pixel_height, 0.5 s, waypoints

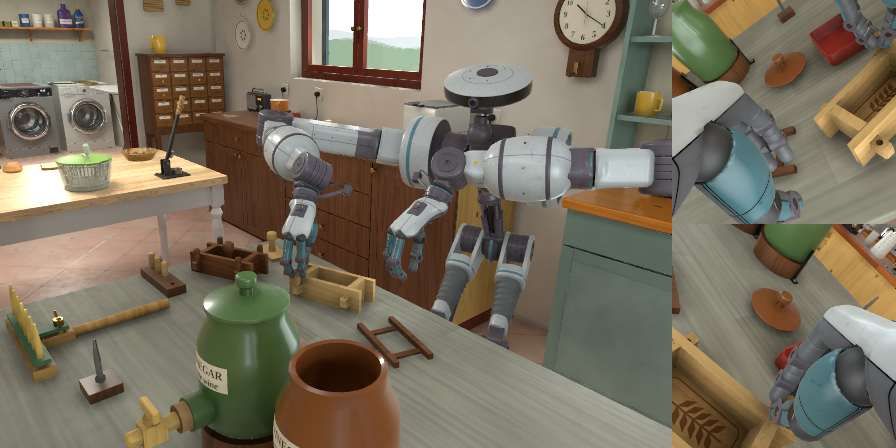R -82 537 1213, -3 100 -5, -32 -6 -95, 0, tips 22 46 153, 30 62 153, 5 71 155. L 169 505 1159, 0 100 0, 74 0 67, 34, tips 21 -31 153, 30 -85 154, 6 -85 154. Base. Camera 619, 0 33 95, 100 -1 0

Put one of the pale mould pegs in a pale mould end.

R299268082500500500503t500498500i500502500m500501500 L404266113500500500501t500500500i500501500m500501500 B500500500
